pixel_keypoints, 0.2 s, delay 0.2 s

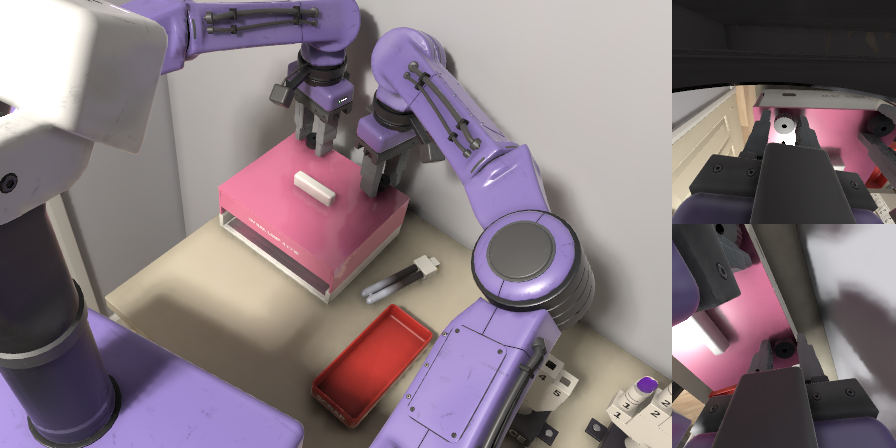R 67 -66 917, -11 65 75, 78 -42 47, 37. L -35 -134 962, -11 65 76, 67 61 -42, 37. Base. Camera 749, 11 -65 -75

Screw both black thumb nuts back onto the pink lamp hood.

R558340501544453495542413506 L484277500495372517460371484 B500500500
